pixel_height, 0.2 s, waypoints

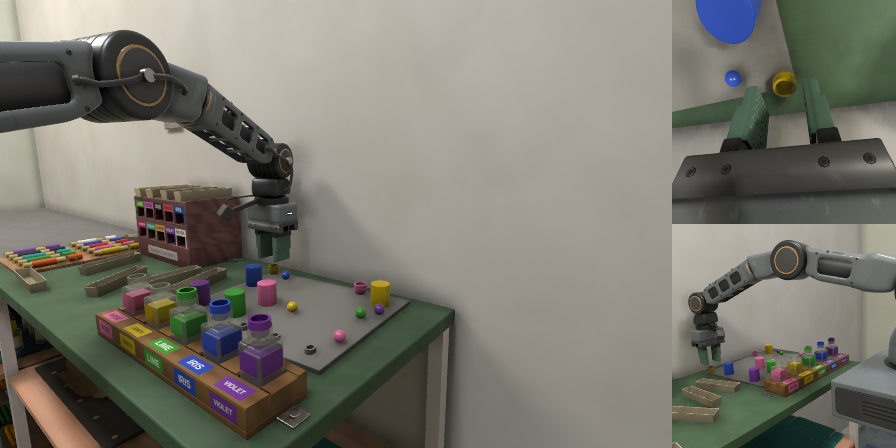R -131 197 771, 0 100 0, -78 0 62, 35. Base. Camera 250, 0 18 98, 100 1 0

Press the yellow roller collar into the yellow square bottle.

R273261034500500500500
